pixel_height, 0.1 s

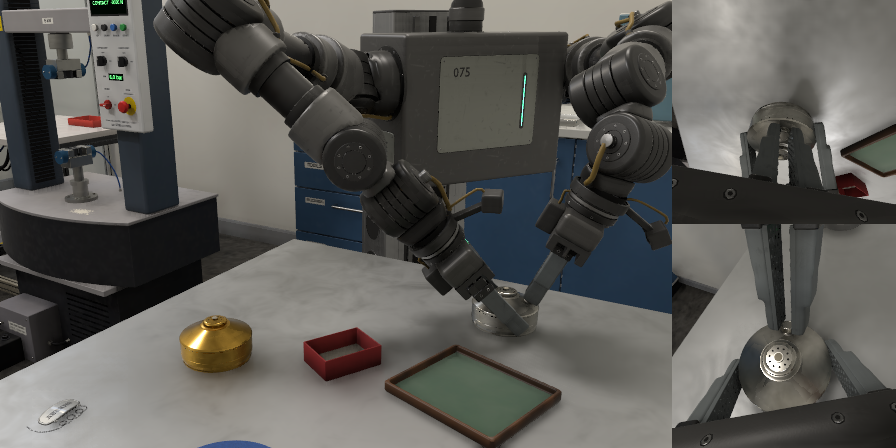R 218 353 750, 69 73 4, 6 0 -100, 84. L 253 324 738, -40 91 14, -41 -4 -91, 11. Base. Camera 374, 0 30 95, 100 1 0

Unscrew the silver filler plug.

R504307021500500500490 L535291049502496500489 B500500500
